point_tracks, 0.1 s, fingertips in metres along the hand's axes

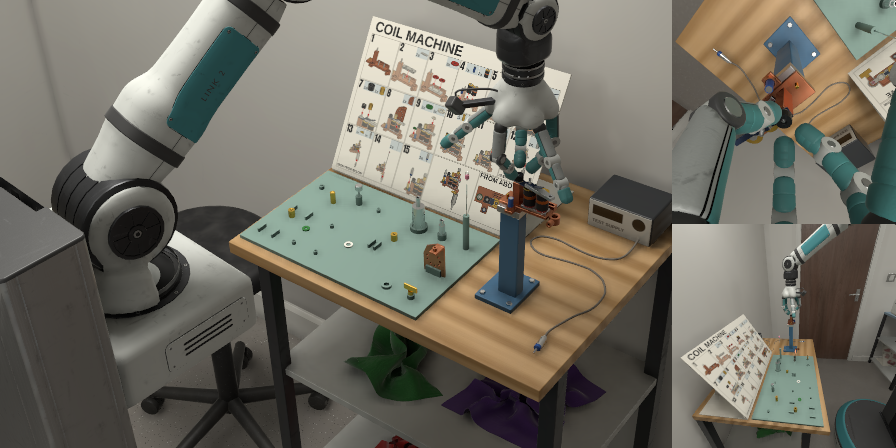R 274 -87 1635, 7 81 59, 72 -44 53, 19, tips 0 -17 146, 112 -37 130, 10 14 146, -10 14 147, -113 -37 129. Base. Camera 1162, -6 -80 -59
0: (521.1, 94.6, 1.564)
1: (510.1, 170.3, 1.625)
2: (526.5, 159.6, 1.645)
3 thumb: (0.000, -0.017, 0.146)
4 index: (0.112, -0.037, 0.130)
5 middle: (0.010, 0.014, 0.146)
6 ring: (-0.010, 0.014, 0.147)
7 little: (-0.113, -0.037, 0.129)
base: (0.000, 0.000, 0.000)

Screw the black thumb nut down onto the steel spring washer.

0: (523.4, 85.9, 1.552)
1: (510.1, 161.3, 1.615)
2: (530.7, 153.2, 1.629)
3 thumb: (0.000, -0.016, 0.147)
7 little: (-0.112, -0.037, 0.129)
